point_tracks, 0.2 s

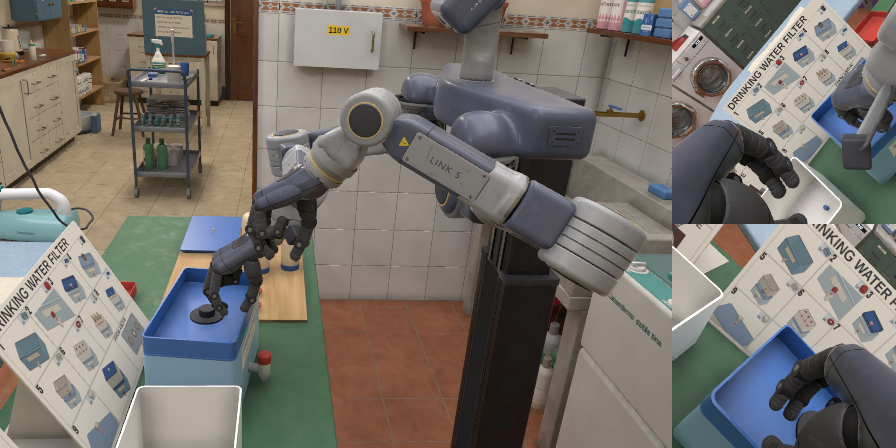R -176 143 1045, -6 93 37, -98 2 -21, 20, tips 15 31 123, 24 66 125, 6 65 124, -10 40 65, -21 39 58. L -75 37 856, -7 93 37, 96 15 -21, 20, tips 15 -29 124, 24 -65 125, 7 -64 125, -10 -40 66, -21 -39 59. Base. Camera 740, 6 -93 -37
0: (233.8, 241.9, 1.000)
1: (245.5, 304.4, 1.049)
2: (222.2, 305.5, 1.041)
3: (0.015, 0.031, 0.123)
4: (0.024, 0.066, 0.125)
5: (0.006, 0.065, 0.124)
6: (-0.010, 0.040, 0.065)
7: (-0.021, 0.039, 0.058)
10: (285.2, 167.7, 0.812)
11: (295.6, 250.9, 0.851)
12: (269.0, 246.4, 0.860)
13: (0.015, -0.029, 0.124)
14: (0.024, -0.065, 0.125)
15: (0.007, -0.064, 0.125)
16: (-0.010, -0.040, 0.066)
17: (-0.021, -0.039, 0.059)
base: (0.000, 0.000, 0.000)

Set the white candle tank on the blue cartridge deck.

0: (243.5, 244.3, 0.976)
1: (255.6, 308.6, 1.023)
2: (230.8, 308.8, 1.018)
3: (0.015, 0.029, 0.124)
4: (0.024, 0.067, 0.126)
5: (0.006, 0.066, 0.125)
6: (-0.010, 0.040, 0.066)
7: (-0.021, 0.039, 0.059)
10: (285.2, 167.3, 0.812)
11: (295.7, 250.6, 0.852)
12: (268.8, 246.0, 0.860)
14: (0.023, -0.065, 0.125)
